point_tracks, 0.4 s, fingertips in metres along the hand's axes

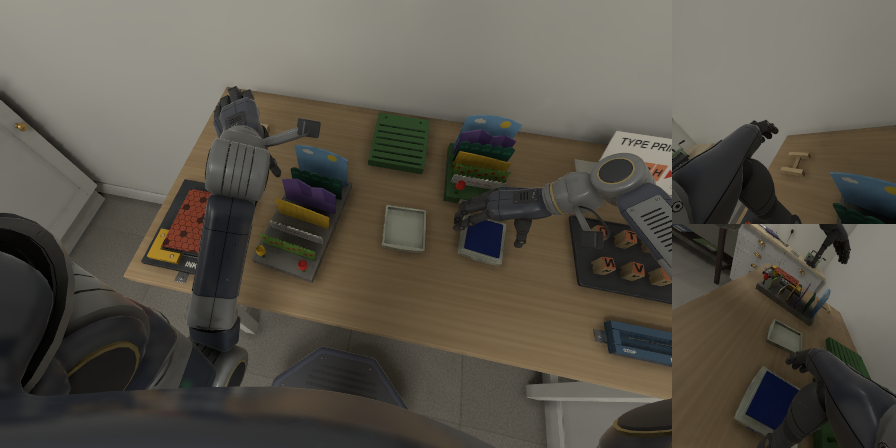R 319 22 682, -6 54 84, -94 -31 13, 96, tips 15 -17 121, 21 110 122, 4 110 123, -13 111 119, -29 109 99. L -138 -166 612, 6 5 100, 38 92 -7, 96, tips 15 29 113, 22 -122 113, 4 -123 115, -12 -123 111, -29 -119 90. Base. Head 12 62. Camera 656, 0 -47 -88
0: (517.0, 198.9, 0.582)
1: (514.6, 242.0, 0.675)
2: (459.3, 224.8, 0.690)
3 thumb: (0.015, -0.017, 0.121)
4 index: (0.021, 0.110, 0.122)
5 middle: (0.004, 0.110, 0.123)
6 ring: (-0.013, 0.111, 0.119)
7 little: (-0.029, 0.109, 0.099)
10: (239.6, 109.8, 0.493)
11: (273.5, 162.9, 0.608)
12: (250.8, 107.5, 0.617)
13 thumb: (0.015, 0.029, 0.113)
14 index: (0.022, -0.122, 0.113)
15 middle: (0.004, -0.123, 0.115)
16 ring: (-0.012, -0.123, 0.111)
17 little: (-0.029, -0.119, 0.090)
base: (0.000, 0.000, 0.000)
head: (0.210, 1.081)

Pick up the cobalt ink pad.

0: (511.3, 208.0, 0.604)
1: (508.7, 248.2, 0.698)
2: (457.2, 231.9, 0.712)
3 thumb: (0.015, -0.004, 0.124)
4 index: (0.021, 0.096, 0.125)
5 middle: (0.004, 0.099, 0.125)
6 ring: (-0.013, 0.098, 0.121)
7 little: (-0.028, 0.097, 0.106)
10: (239.6, 110.1, 0.493)
11: (273.5, 163.1, 0.609)
12: (250.8, 107.8, 0.617)
14 index: (0.021, -0.122, 0.114)
